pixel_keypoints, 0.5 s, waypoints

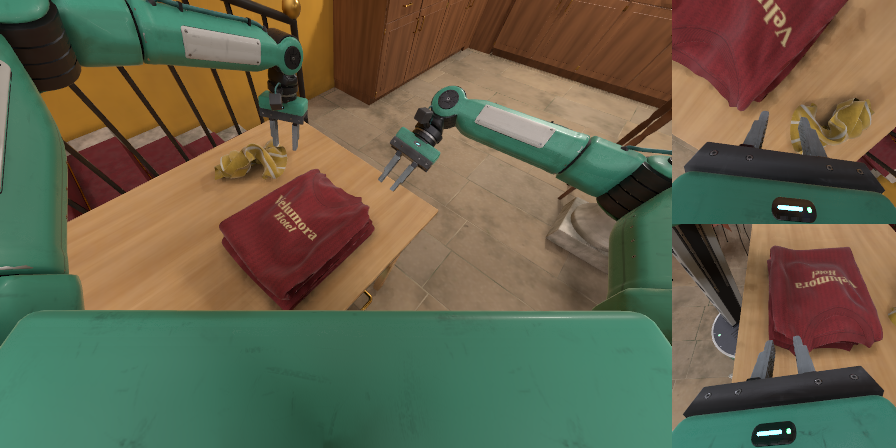R 133 -107 569, -59 76 27, -73 -65 22, 28. L -142 -227 630, -13 66 74, -98 -22 3, 45. Base. Head 0 57. Camera 1382, 0 -54 -84

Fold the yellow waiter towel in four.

R584376500558445500544428500 L421336520417395523440390551 B500500500 E500500
